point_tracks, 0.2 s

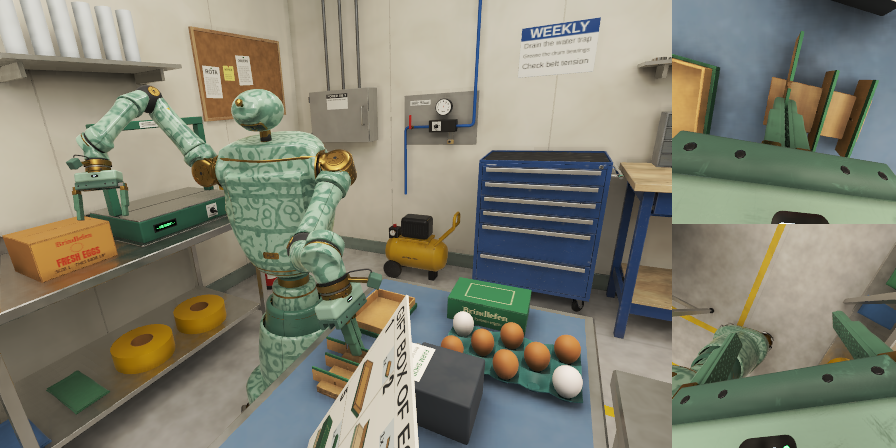R -669 -28 1041, 12 99 -2, -99 11 -11, 110. L 42 251 735, 33 93 14, -52 30 -80, 2. Base. Camera 501, -6 -95 -31
0: (97.8, 171.7, 1.043)
1: (125.9, 210.6, 1.048)
2: (78.0, 215.6, 1.033)
10: (336.6, 292.9, 0.718)
11: (353.4, 349.8, 0.726)
12: (358.5, 343.6, 0.743)
base: (0.000, 0.000, 0.000)

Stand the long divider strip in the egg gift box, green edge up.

0: (97.7, 171.8, 1.043)
1: (125.9, 210.7, 1.048)
2: (77.9, 215.7, 1.033)
10: (336.6, 287.3, 0.714)
11: (353.6, 344.3, 0.723)
12: (358.3, 338.7, 0.739)
